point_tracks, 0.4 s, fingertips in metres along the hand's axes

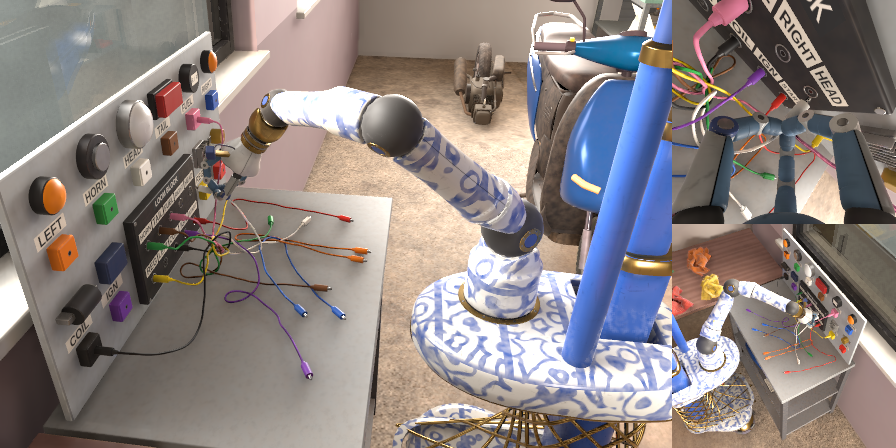R -263 -69 1280, -61 64 47, -15 -68 72, 0, tips 0 -8 134, 8 1 130, -3 6 135. Base. Camera 742, 1 -86 -51
0: (243.6, 153.1, 1.223)
1: (214.4, 194.2, 1.273)
2: (214.3, 188.4, 1.287)
3 thumb: (0.000, -0.008, 0.134)
4 index: (0.008, 0.001, 0.130)
5 middle: (-0.003, 0.006, 0.135)
base: (0.000, 0.000, 0.000)

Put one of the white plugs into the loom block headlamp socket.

0: (235.3, 147.4, 1.219)
1: (215.6, 194.1, 1.272)
2: (215.3, 188.7, 1.288)
3 thumb: (0.000, 0.002, 0.126)
4 index: (0.000, 0.000, 0.125)
5 middle: (0.011, -0.006, 0.122)
